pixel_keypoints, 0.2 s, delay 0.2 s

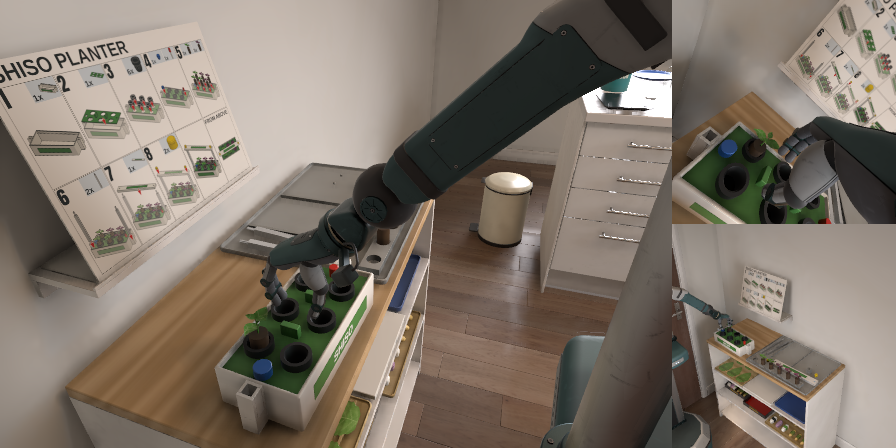R -60 117 653, -4 84 54, -89 -27 36, 45, tips 15 17 124, 21 77 125, 4 77 125. Base. Camera 1438, -4 -86 -51

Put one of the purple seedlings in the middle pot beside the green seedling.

R458517501479629499439604502t500500500i500500500m500500500 B574500507
